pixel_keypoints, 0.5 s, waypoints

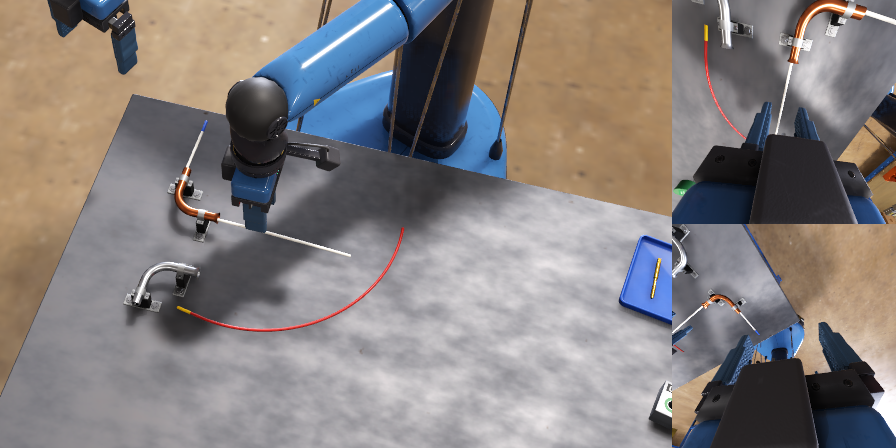R -314 -238 1471, -4 52 85, -81 -51 27, 94. L -102 -19 1511, -4 52 85, 23 -83 51, 36. Base. Camera 1368, 4 -52 -85

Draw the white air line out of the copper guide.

R248138500 L422429522428476520418525521 B500500500
